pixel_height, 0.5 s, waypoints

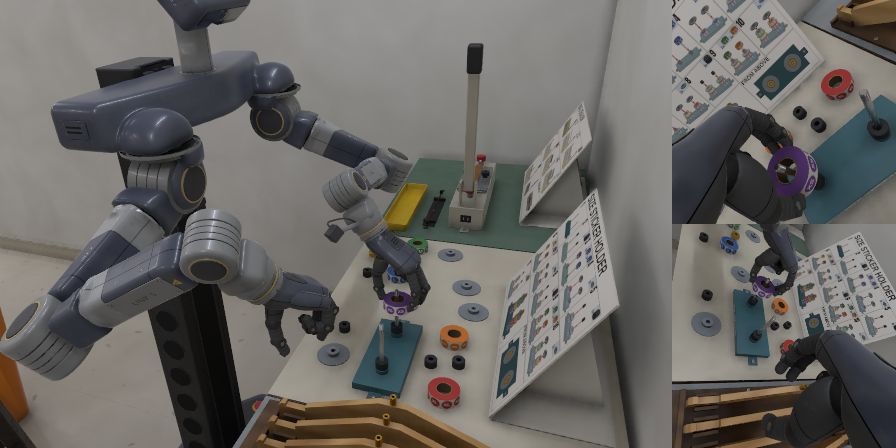R -77 489 607, 1 100 0, 79 -1 61, 44, tips 15 17 124, 24 76 125, 6 76 125, -10 40 66, -21 39 59. L 89 592 843, 0 100 0, -88 0 48, 49, tips 13 -14 124, 24 -77 125, 6 -79 125, -10 -43 56, -22 -42 51. Base. Camera 697, -2 45 89, 100 5 0

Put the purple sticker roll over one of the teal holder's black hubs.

R300337208500500500499t500499500i500500500m500500500r500500500l499500499 L396318056500500500485t502482497i498508499m499510498r500500500l500500500 B500500500
